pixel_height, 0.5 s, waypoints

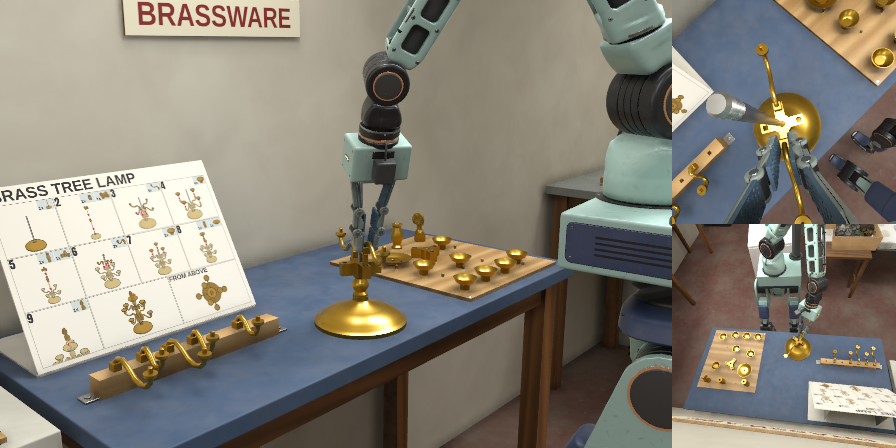R 48 306 1185, -9 95 30, 96 1 28, 13. Base. Camera 460, 0 23 97, 100 1 0

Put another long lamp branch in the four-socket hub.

R365243144500500500487
